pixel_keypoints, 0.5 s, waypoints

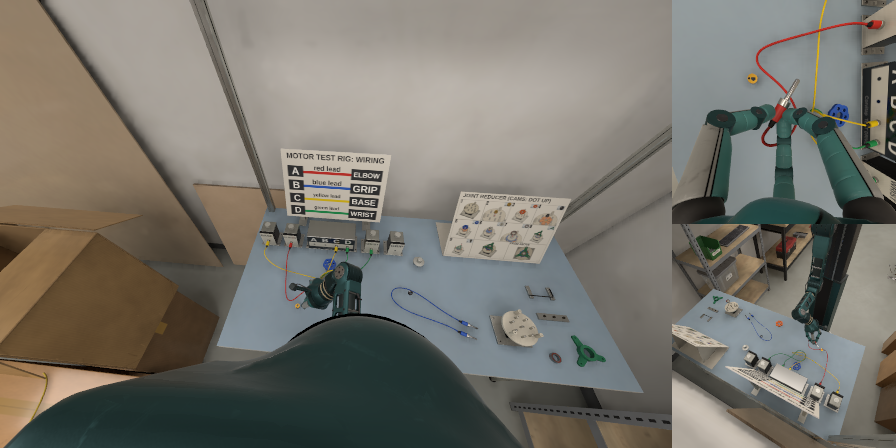R -85 250 816, -32 26 91, 65 -64 41, 5, tips 0 -21 151, 6 3 154, -4 2 152. Base. Camera 912, 0 -59 -81

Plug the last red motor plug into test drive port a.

R473576524467579530477573527t500522488i468481470m530482473 B500500500
